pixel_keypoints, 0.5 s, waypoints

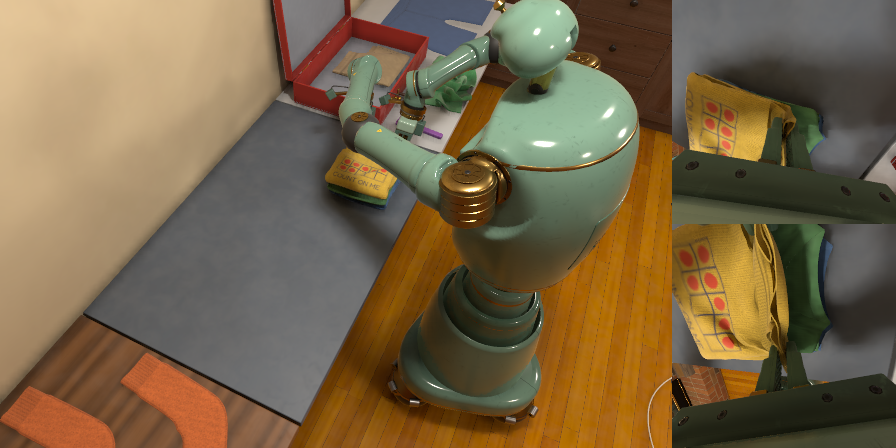R 177 -199 1463, -21 79 58, 30 -51 80, 9. L 52 -238 1496, -12 81 57, 34 -50 79, 8. Base. Camera 1862, 1 -63 -78

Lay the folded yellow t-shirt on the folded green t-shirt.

R573339504560397506562393501 L523321503518376501516379506 B500500500
